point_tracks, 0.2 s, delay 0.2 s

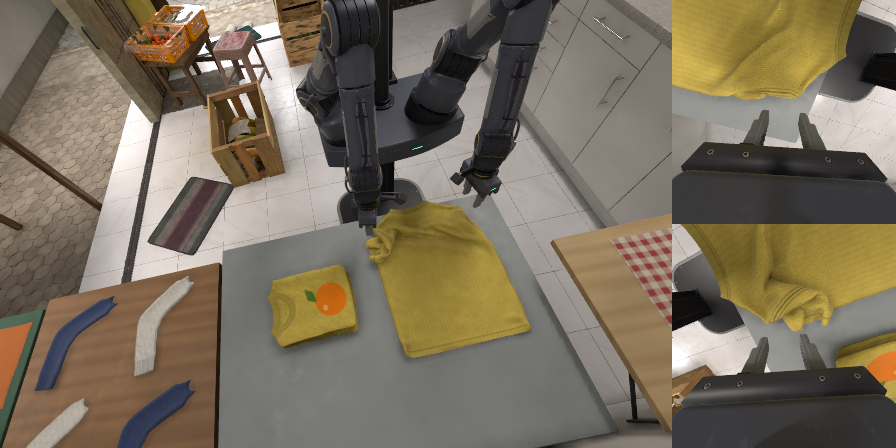R 101 1 949, 14 51 85, -8 86 -50, 44. L 407 -80 948, 13 51 85, -36 -77 52, 42. Base. Camera 911, -14 -51 -85
0: (366.6, 200.6, 0.847)
1: (369.1, 214.4, 0.965)
2: (368.5, 232.8, 0.933)
10: (481.2, 169.8, 0.847)
11: (464.9, 188.7, 0.965)
12: (477.2, 203.8, 0.932)
base: (0.000, 0.000, 0.000)

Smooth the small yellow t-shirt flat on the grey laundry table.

0: (360.5, 211.3, 0.830)
1: (366.1, 224.4, 0.947)
2: (360.4, 243.0, 0.917)
10: (494.0, 174.1, 0.831)
11: (474.2, 193.3, 0.949)
12: (491.0, 207.8, 0.916)
